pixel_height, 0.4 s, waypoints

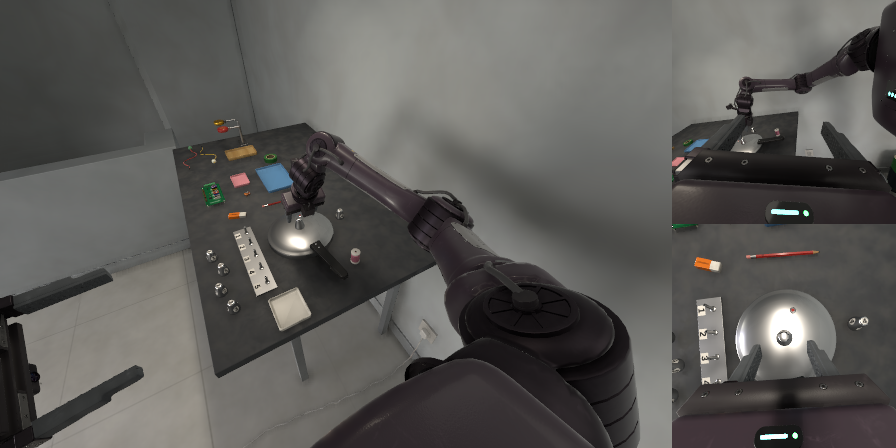R -107 513 598, -20 90 38, 89 0 46, 65. L -240 266 129, 78 7 62, 58 29 -76, 110. Camera 621, 0 68 74, 100 0 0

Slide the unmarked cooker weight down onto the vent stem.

R300208137500500500500 L109324354
